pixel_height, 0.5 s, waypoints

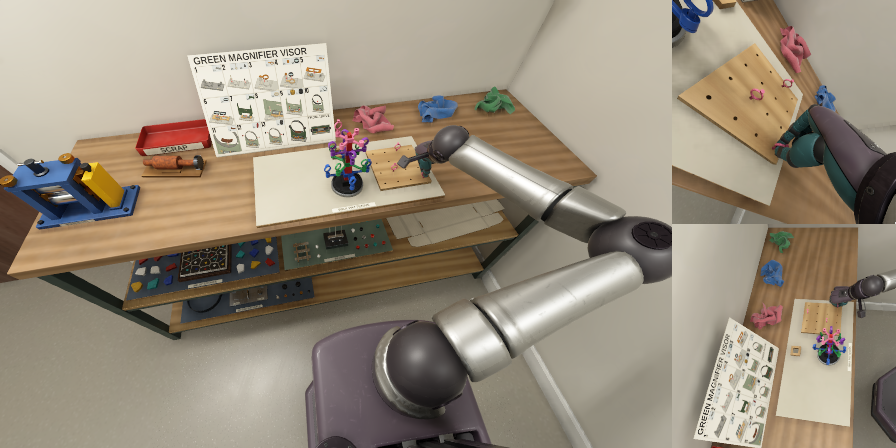R 274 598 615, 26 96 5, -20 0 98, 0, tips 15 40 125, 16 53 126, 6 43 74, -10 41 66, -21 39 60. Base. Camera 643, 0 82 57, 100 0 0

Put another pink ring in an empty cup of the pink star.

R409153115500499499501t501508497i502490496m500500495r500500495l501500496 B500500500
